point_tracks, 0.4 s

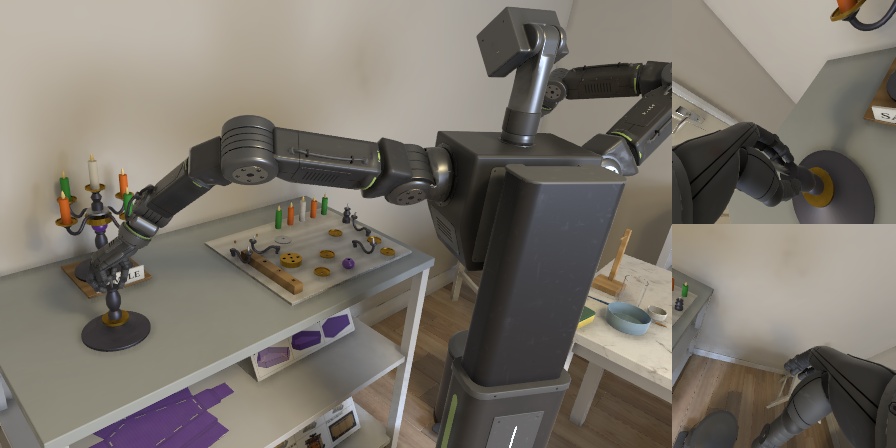R 525 -242 1499, -9 91 41, -24 -42 87, 81, tips 13 -10 103, 18 89 104, 3 90 105, -11 90 102, -24 88 86. L -470 128 1081, -8 90 42, 91 -11 41, 19, tips 13 -22 104, 20 -53 105, 5 -55 105, -9 -34 52, -17 -33 47. Base. Camera 1543, 9 -91 -42
0: (526.0, 97.8, 1.449)
1: (525.9, 144.5, 1.455)
2: (506.9, 134.7, 1.543)
3: (0.013, -0.010, 0.103)
4: (0.018, 0.089, 0.104)
5: (0.003, 0.090, 0.105)
6: (-0.011, 0.090, 0.102)
7: (-0.024, 0.088, 0.086)
10: (104.6, 232.9, 1.031)
11: (120.5, 282.9, 1.089)
12: (100.3, 285.8, 1.073)
13: (0.013, -0.022, 0.104)
14: (0.020, -0.053, 0.105)
15: (0.005, -0.055, 0.105)
16: (-0.009, -0.034, 0.052)
17: (-0.017, -0.033, 0.047)
base: (0.000, 0.000, 0.000)

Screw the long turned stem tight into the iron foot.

0: (525.8, 97.8, 1.449)
1: (525.6, 144.4, 1.455)
2: (506.6, 134.7, 1.543)
10: (104.2, 233.1, 1.029)
11: (115.2, 285.9, 1.076)
12: (105.6, 283.4, 1.082)
13: (0.014, -0.041, 0.098)
14: (0.018, -0.044, 0.102)
15: (0.004, -0.047, 0.102)
16: (-0.009, -0.034, 0.049)
17: (-0.017, -0.033, 0.045)
base: (0.000, 0.000, 0.001)
